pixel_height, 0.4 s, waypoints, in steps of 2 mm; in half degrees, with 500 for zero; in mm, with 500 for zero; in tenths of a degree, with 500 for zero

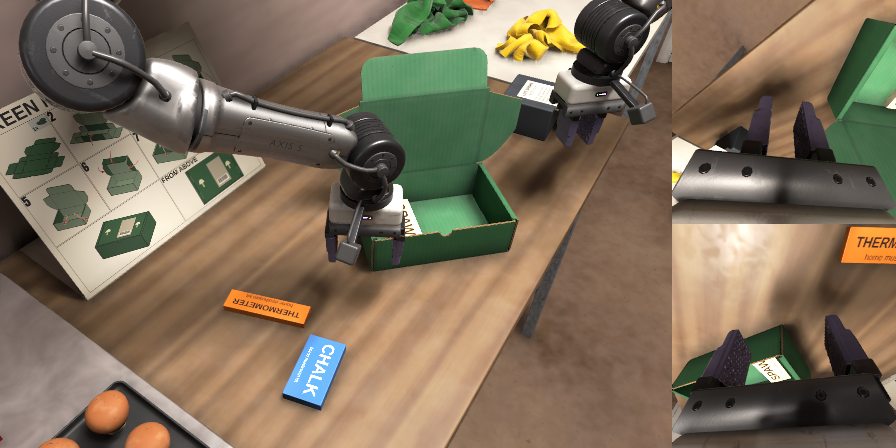R 33 571 552, 0 100 0, -100 0 7, 79. L 380 511 749, 0 100 0, -98 0 -18, 26. Base. Camera 1476, -1 69 73, 100 1 0

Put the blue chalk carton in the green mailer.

R313330449500527500500 L574132483
